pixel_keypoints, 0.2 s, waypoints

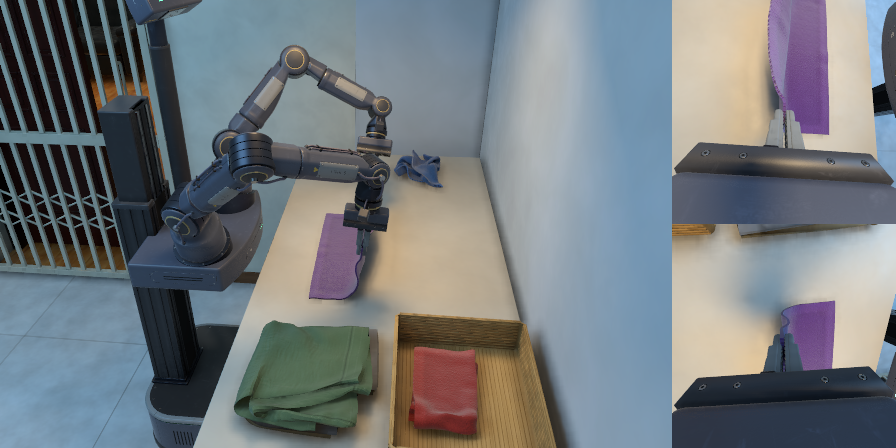R 67 67 1465, -10 88 47, -99 -13 4, 3. L 111 -156 1815, -14 99 -8, -99 -14 6, 3. Base. Camera 973, -1 -85 -52

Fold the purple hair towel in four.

R536489509535550508528549508 L543383502537437506541437506 B500501500
